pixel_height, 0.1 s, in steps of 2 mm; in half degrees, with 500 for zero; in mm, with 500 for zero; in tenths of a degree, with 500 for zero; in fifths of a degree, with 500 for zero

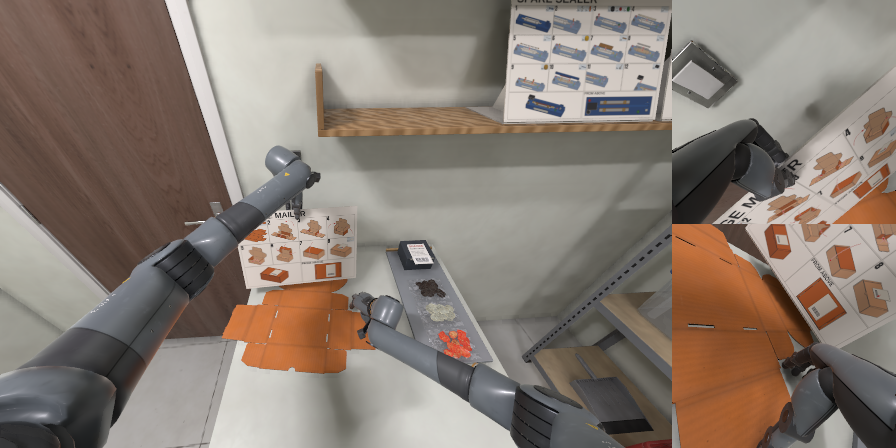R 97 771 445, 12 99 7, -51 0 86, 96, tips 16 -11 122, 29 104 124, 6 105 124, -18 104 121. L -132 457 640, -1 98 -20, 7 -20 -98, 0, tips 17 -38 123, 24 -52 125, 6 -52 125, -13 -51 121. Base. Head 8 38. Camera 1586, 0 62 79, 100 0 0

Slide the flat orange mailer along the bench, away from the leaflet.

R362320406499500500500t501501501i500500500m500500500r500500500 L296213565t505467483i498521490m500505498r500504498 B500500500
